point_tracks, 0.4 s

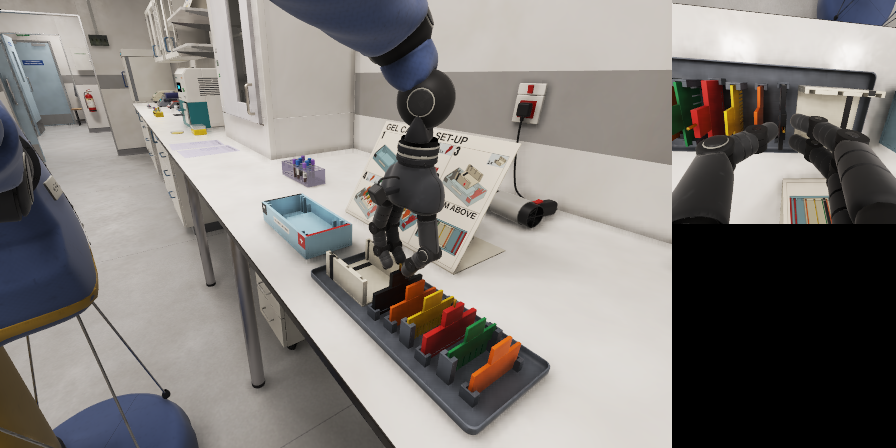R 113 64 563, -3 88 47, -53 -41 74, 14, tips 0 -19 176, 15 17 178, -15 17 178. Base. Camera 397, -1 -91 -42
0: (409.8, 196.1, 0.507)
1: (407.1, 264.7, 0.550)
2: (393.7, 255.1, 0.575)
3: (0.000, -0.019, 0.176)
4: (0.015, 0.017, 0.178)
5: (-0.015, 0.017, 0.178)
base: (0.000, 0.000, 0.000)

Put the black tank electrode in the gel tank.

0: (408.4, 204.9, 0.512)
1: (403.3, 270.1, 0.560)
2: (395.2, 264.1, 0.576)
3: (0.000, -0.011, 0.176)
4: (0.015, 0.011, 0.178)
5: (-0.015, 0.011, 0.178)
